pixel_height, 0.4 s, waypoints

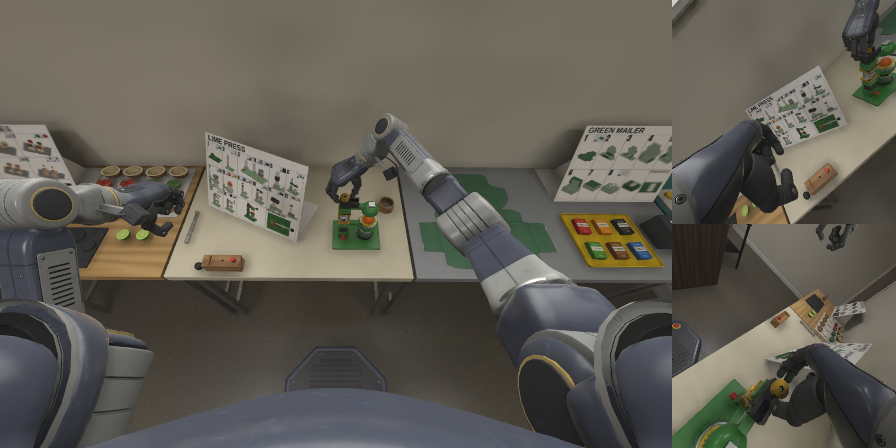R 27 603 476, 0 100 0, -98 0 -22, 31, tips 15 24 124, 24 70 125, 6 69 125, -10 40 66, -21 39 60. L -356 464 298, 0 100 0, -17 0 -98, 12, tips 17 -28 106, 17 -66 108, 6 -43 74, -10 -41 66, -22 -39 60. Base. Head 0 58. Camera 847, 0 85 53, 100 0 0

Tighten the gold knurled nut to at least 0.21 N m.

R344195243500506500491t500505500i500496500m500495500r500500500l500500500 L175220382500500500501t500500500i500500500m500500500l500500500
